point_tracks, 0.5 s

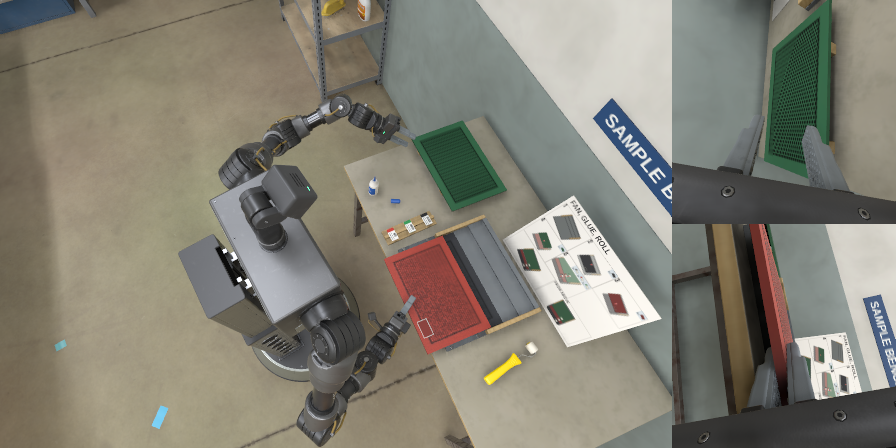R 268 269 1371, 59 -76 28, -5 -37 -93, 8. L 273 -316 1455, 89 35 30, -43 38 82, 40. Base. Camera 2161, -3 -38 -92
0: (392.1, 327.0, 1.338)
1: (410.1, 299.6, 1.384)
2: (411.2, 298.1, 1.358)
10: (380.4, 125.3, 1.419)
11: (403.0, 143.3, 1.480)
12: (412.2, 134.5, 1.431)
base: (0.000, 0.000, 0.000)

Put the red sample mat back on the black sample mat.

0: (391.8, 327.0, 1.338)
1: (409.4, 300.0, 1.392)
2: (411.2, 297.7, 1.353)
10: (380.2, 125.3, 1.419)
11: (402.8, 143.2, 1.480)
12: (412.1, 134.4, 1.430)
